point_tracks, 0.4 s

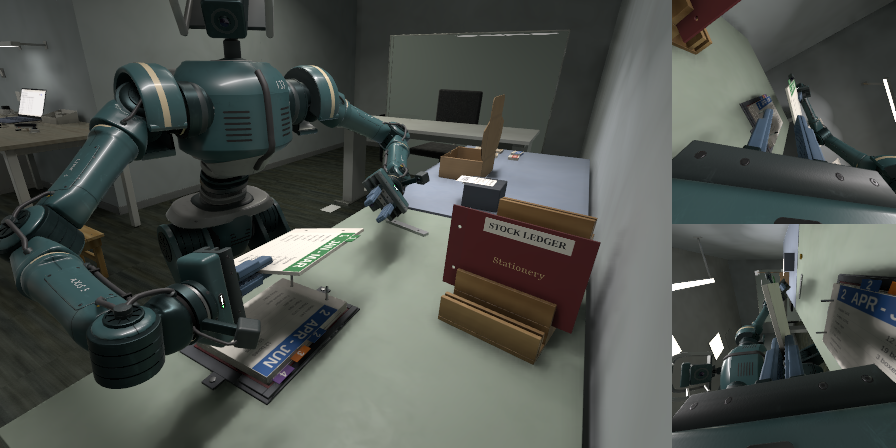R -105 62 536, 46 -27 84, 14 96 23, 5. L 84 -31 779, -34 39 -86, -60 -79 -12, 31. Base. Camera 410, 1 -92 -39
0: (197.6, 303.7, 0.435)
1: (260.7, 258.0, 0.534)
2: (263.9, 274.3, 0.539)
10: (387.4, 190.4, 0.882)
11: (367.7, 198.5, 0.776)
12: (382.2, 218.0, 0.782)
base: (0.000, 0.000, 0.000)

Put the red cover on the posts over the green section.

0: (154.4, 353.5, 0.428)
1: (232.8, 304.1, 0.523)
2: (233.1, 316.6, 0.529)
10: (394.9, 200.1, 0.842)
11: (392.9, 223.9, 0.734)
12: (412.6, 236.0, 0.750)
